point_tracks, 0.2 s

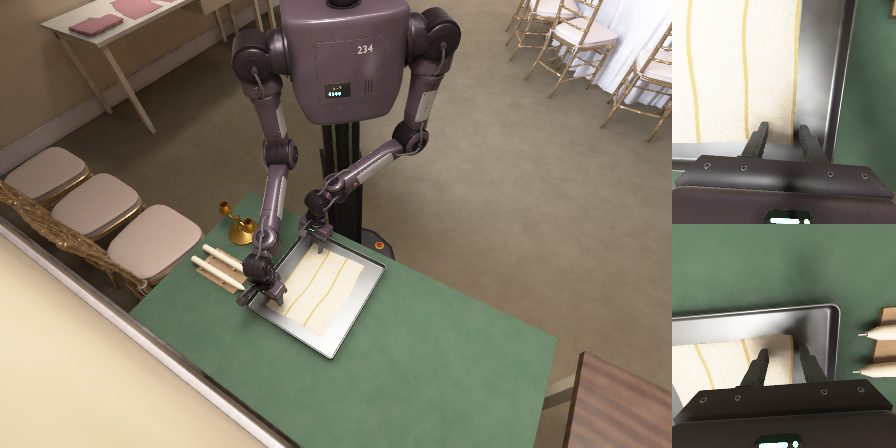R -200 241 1082, 6 60 80, -85 -39 35, 44. L -79 81 1196, -10 71 69, -85 -42 31, 44. Base. Camera 1026, -5 -60 -80
0: (264.8, 280.7, 0.986)
1: (280.9, 302.4, 1.071)
2: (265.4, 293.1, 1.093)
10: (314.9, 221.7, 1.113)
11: (305.6, 241.8, 1.206)
12: (320.4, 249.8, 1.186)
base: (0.000, 0.000, 0.000)

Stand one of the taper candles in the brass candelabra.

0: (263.8, 278.8, 0.977)
1: (280.1, 300.9, 1.061)
2: (264.5, 291.5, 1.084)
10: (314.4, 219.5, 1.103)
11: (305.0, 239.9, 1.196)
12: (320.0, 247.9, 1.176)
